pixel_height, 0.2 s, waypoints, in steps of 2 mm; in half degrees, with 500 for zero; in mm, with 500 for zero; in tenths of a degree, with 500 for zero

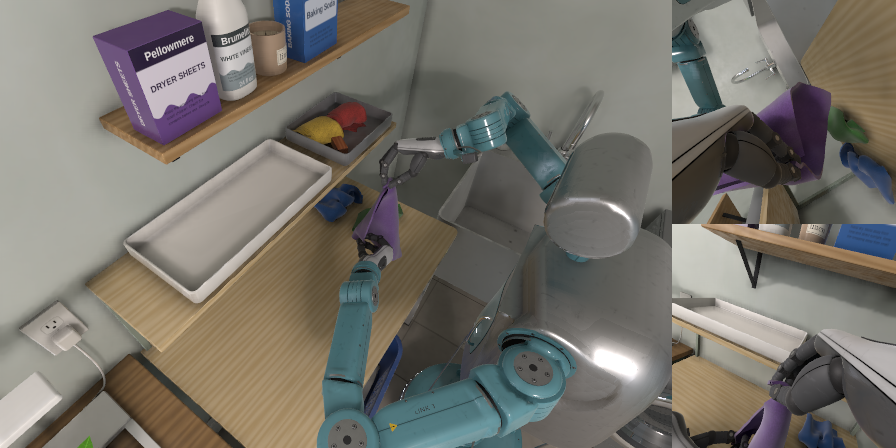R 138 550 616, -45 85 -29, -82 -27 50, 0, tips 17 43 122, 21 57 124, 5 56 124. L 95 738 594, -36 31 88, -92 0 -38, 0, tips 14 -36 126, 23 -48 125, 4 -50 125. Base. Camera 1787, 2 75 66, 100 -3 0

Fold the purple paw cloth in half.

R389181619t500512495i499491496m500497499 Lt503474490i495513494m500507496
